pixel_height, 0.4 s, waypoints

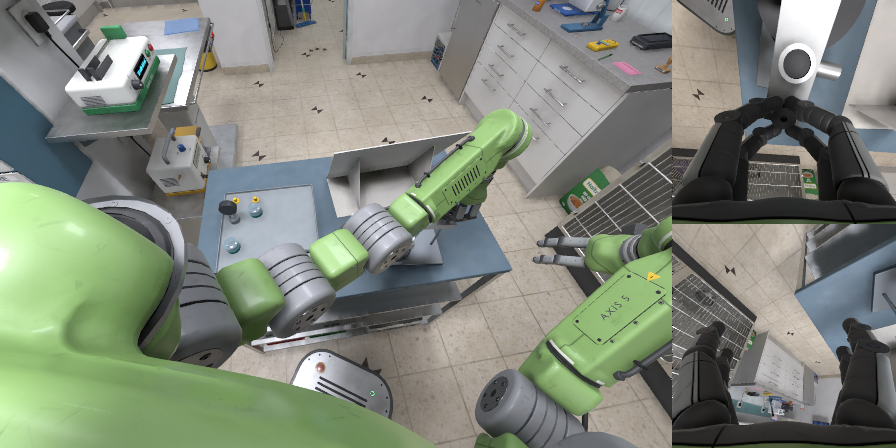R 502 482 215, 30 90 32, -90 15 42, 126, tips 18 -74 147, 18 74 147, -18 74 147, -18 -74 147. L 309 568 398, 0 100 0, -22 0 98, 1, tips 19 8 146, 18 -9 145, -18 -10 145, -18 9 145. Base. Head 23 57. Camera 762, 0 84 54, 100 0 0

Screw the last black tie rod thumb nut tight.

R583262280500500500500t500500500r500500500 L450212195500603500499t500498499i500503499m500503499r500498499 B500500500 E500500
